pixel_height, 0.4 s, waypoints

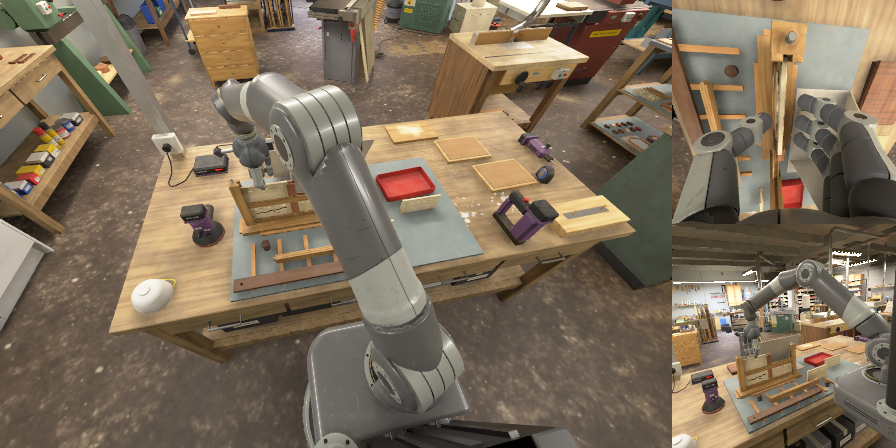R -253 591 636, -2 99 11, -20 -11 97, 31, tips 0 -28 176, 30 26 178, 0 26 178, -30 26 178. Base. Head -11 53. Camera 846, 0 80 60, 100 0 0

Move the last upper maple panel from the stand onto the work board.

R264187207500500500499t500500500i500501500m500500500r500501500 B500500500
